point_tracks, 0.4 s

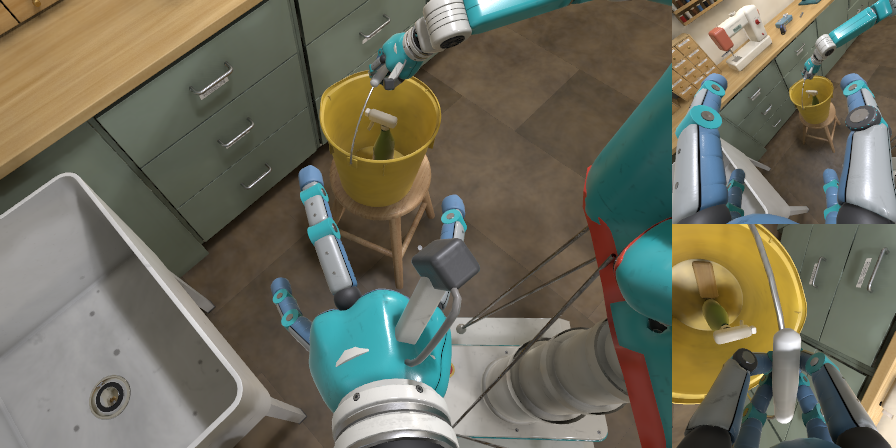R 87 -311 917, -46 12 88, -20 -98 3, 0, tips 0 -7 121, 5 0 122, 0 5 122, -4 0 121. L 20 21 329, -6 -60 80, 86 -43 -26, 126, tips 0 73 123, 73 0 123, 0 -73 123, -73 0 123. Camera 1530, -7 -42 -90
0: (411.7, 47.3, 0.811)
1: (377.7, 79.0, 0.916)
2: (375.8, 69.7, 0.917)
3: (0.000, -0.007, 0.121)
4: (0.005, 0.000, 0.122)
5: (0.000, 0.005, 0.122)
6: (-0.004, 0.000, 0.121)
10: (385.9, 398.3, 0.233)
11: (452.3, 208.5, 0.310)
12: (280.5, 289.2, 0.348)
13: (0.000, 0.073, 0.123)
14: (0.073, 0.000, 0.123)
15: (0.000, -0.073, 0.123)
16: (-0.073, 0.000, 0.123)

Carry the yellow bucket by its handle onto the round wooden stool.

0: (412.3, 47.4, 0.812)
1: (378.4, 79.7, 0.917)
2: (376.2, 69.2, 0.918)
3: (0.000, -0.009, 0.122)
4: (0.007, 0.000, 0.122)
5: (0.000, 0.008, 0.122)
6: (-0.007, 0.000, 0.121)
10: (386.1, 398.0, 0.233)
11: (452.5, 208.3, 0.310)
12: (280.7, 289.0, 0.348)
